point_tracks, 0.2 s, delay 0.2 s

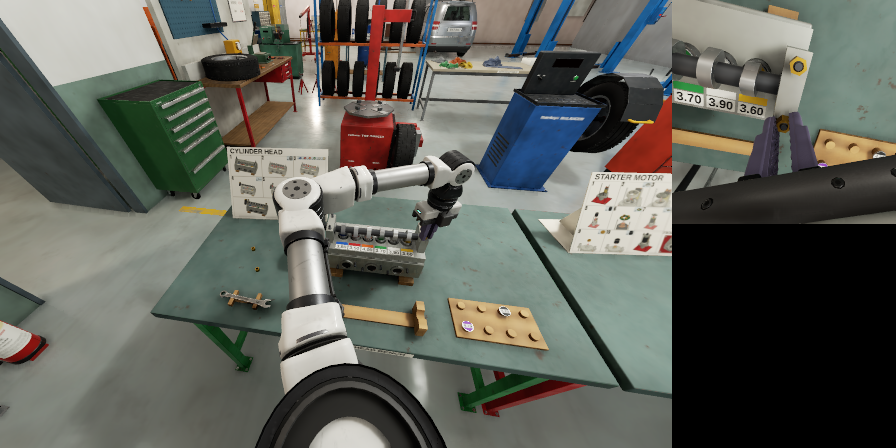R 270 33 669, -1 72 70, 96 -20 21, 12. Base. Camera 1477, 0 -72 -69
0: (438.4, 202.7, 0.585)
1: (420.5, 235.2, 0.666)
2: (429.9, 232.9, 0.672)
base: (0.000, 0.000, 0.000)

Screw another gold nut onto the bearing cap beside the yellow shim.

0: (437.5, 202.6, 0.587)
1: (421.6, 232.6, 0.675)
2: (428.3, 235.5, 0.666)
